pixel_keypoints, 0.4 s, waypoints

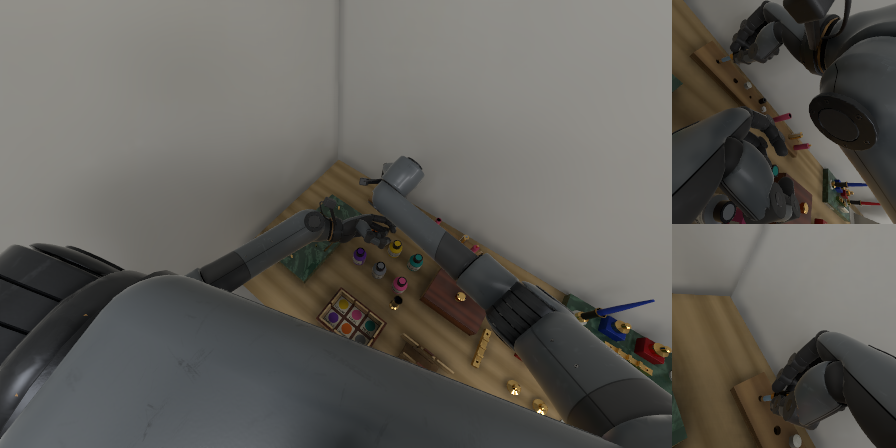R 154 -106 807, 1 49 87, 15 -86 49, 3, tips 17 36 123, 24 56 125, 6 57 124, -13 40 63. L 143 36 655, 87 44 -25, -43 40 -81, 14, tips 17 -25 108, 26 -67 109, 6 -44 75, -13 -40 67. Base. Head 20 60. Camera 729, 0 -50 -87

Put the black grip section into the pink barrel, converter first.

R554404505547447507548442501t501507498i500496499m500496498r500500496 L514489500554523505557516495t500501500i500500500m500500500r500500499 B500500500 E499500
